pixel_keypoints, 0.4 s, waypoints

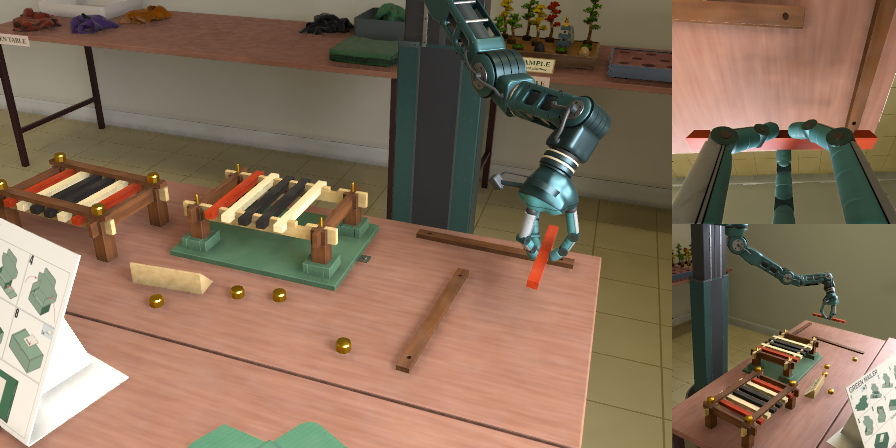R 368 47 1222, 1 88 47, 81 -29 52, 19, tips 0 -16 150, 13 7 150, -20 12 153. Base. Camera 1466, 0 -88 -47

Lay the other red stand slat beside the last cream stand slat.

R718376464704474468713470462t500503499i494496497m514492494
